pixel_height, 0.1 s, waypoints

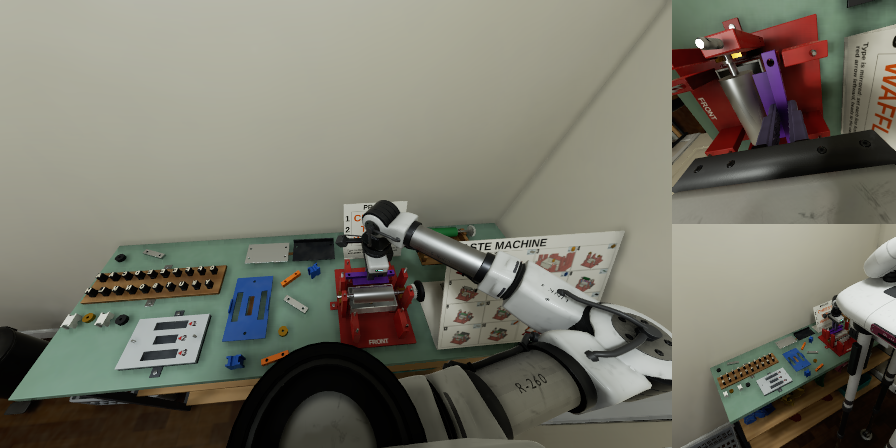R 97 568 336, 0 100 0, -8 0 100, 13. Base. Camera 656, 0 73 68, 100 0 0

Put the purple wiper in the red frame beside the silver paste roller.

R370273087500500500494 B500500500
